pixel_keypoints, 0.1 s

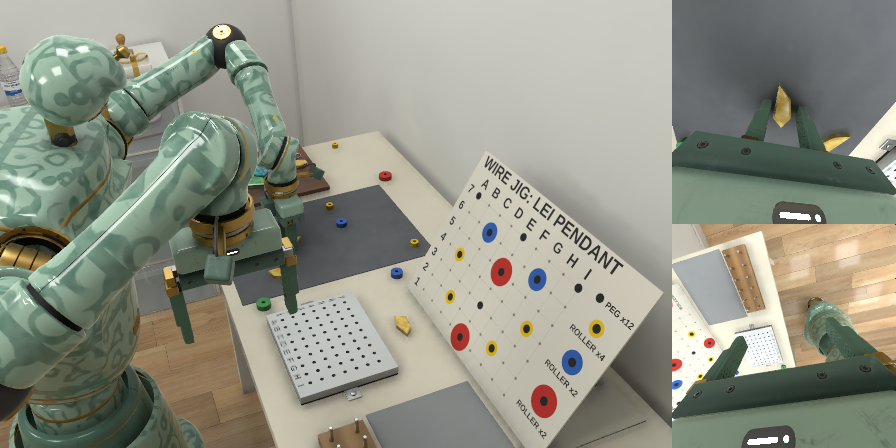R -110 105 744, 6 82 57, -94 24 -25, 110. L -100 35 1375, 6 83 56, 39 49 -78, 36. Base. Camera 812, -5 -83 -56

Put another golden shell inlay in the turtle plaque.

L446451500454528507450518492 B500500500
